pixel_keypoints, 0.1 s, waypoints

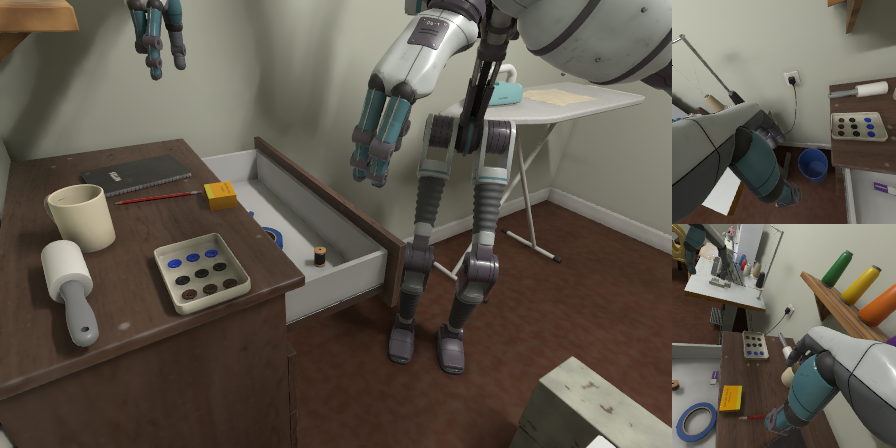R -309 -294 711, 1 87 50, -3 50 -87, 60, tips 22 3 153, 21 112 155, 8 54 93. L 60 -91 497, -16 77 62, 43 -51 74, 78, tips 22 -9 153, 30 -107 155, 6 -107 154. Camera 557, 4 -85 -52

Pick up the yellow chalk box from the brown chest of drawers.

R324152490348261487336269492t500501500i500500500m500501500 L521273590514381571481414607t500490500i500507500m500504500
